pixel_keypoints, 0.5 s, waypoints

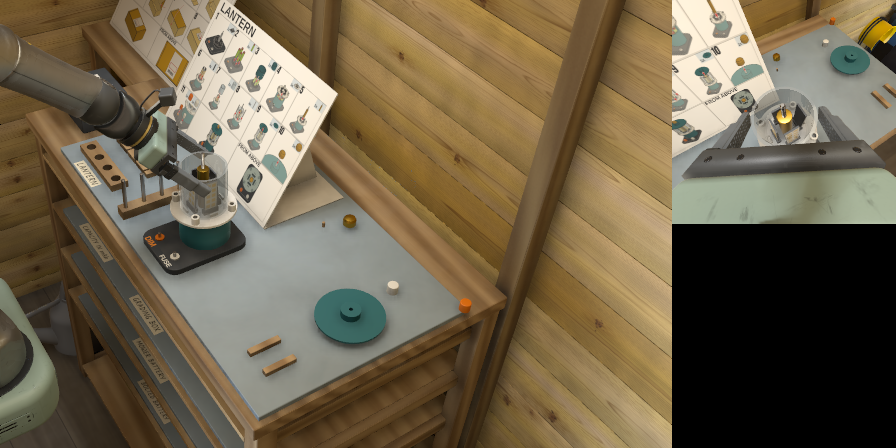R -238 -95 1477, 68 47 56, 15 66 -74, 98. Camera 1100, 8 -75 -66

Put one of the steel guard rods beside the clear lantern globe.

R290322470346361463346401482
